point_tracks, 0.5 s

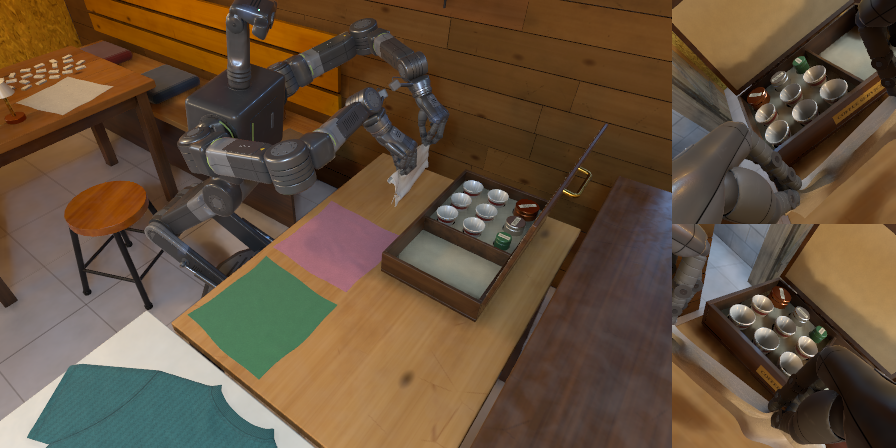R 186 -158 1282, 7 68 73, 92 23 -30, 0, tips 12 40 125, 22 51 126, 1 52 125, -10 43 56, -22 42 51. L 278 -252 1386, -4 79 61, -70 -46 54, 0, tips 15 -36 125, 24 -47 125, 8 -50 125, -10 -43 56, -22 -42 51. Base. Camera 899, -2 -75 -67
0: (402.8, 131.4, 1.195)
1: (397.6, 166.0, 1.286)
2: (404.5, 167.4, 1.279)
3: (0.012, 0.040, 0.125)
4: (0.022, 0.051, 0.126)
5: (0.001, 0.052, 0.125)
6: (-0.010, 0.043, 0.056)
7: (-0.022, 0.042, 0.051)
10: (433.5, 102.5, 1.313)
11: (424.0, 139.0, 1.392)
12: (429.4, 141.3, 1.381)
13: (0.015, -0.036, 0.125)
14: (0.024, -0.047, 0.125)
15: (0.008, -0.050, 0.125)
16: (-0.010, -0.043, 0.056)
17: (-0.022, -0.042, 0.051)
base: (0.000, 0.000, 0.000)

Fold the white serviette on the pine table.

0: (400.2, 137.4, 1.209)
1: (395.2, 171.2, 1.299)
2: (402.0, 172.6, 1.293)
3: (0.018, 0.072, 0.110)
4: (0.019, 0.035, 0.119)
5: (0.005, 0.040, 0.118)
6: (-0.011, 0.043, 0.056)
7: (-0.021, 0.041, 0.051)
10: (431.2, 107.6, 1.328)
11: (421.9, 143.3, 1.407)
12: (427.2, 145.7, 1.396)
13: (0.018, -0.067, 0.111)
14: (0.019, -0.034, 0.118)
15: (0.005, -0.038, 0.117)
16: (-0.011, -0.042, 0.056)
17: (-0.021, -0.041, 0.052)
